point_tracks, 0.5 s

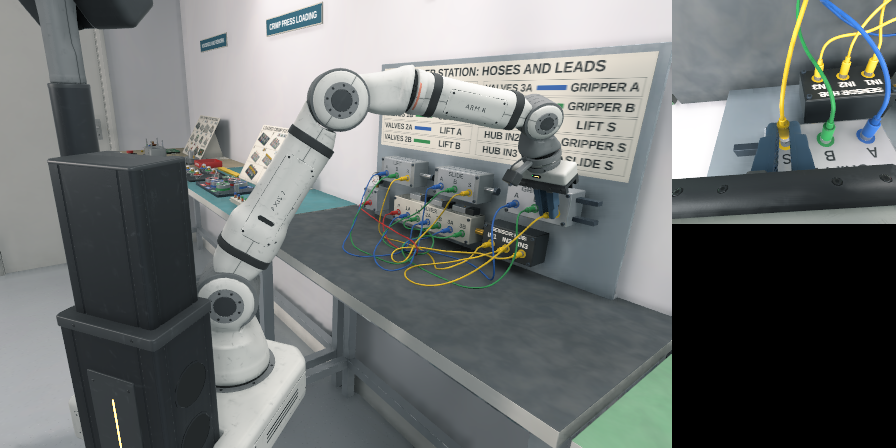R 453 -28 871, 38 76 53, -58 -26 78, 11. Base. Camera 408, 2 -95 -30
0: (541.5, 162.9, 0.807)
1: (554.6, 211.7, 0.859)
2: (540.5, 208.3, 0.883)
base: (0.000, 0.000, 0.000)

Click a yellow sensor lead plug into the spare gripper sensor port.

0: (546.8, 162.5, 0.818)
1: (557.0, 210.0, 0.874)
2: (547.9, 207.8, 0.890)
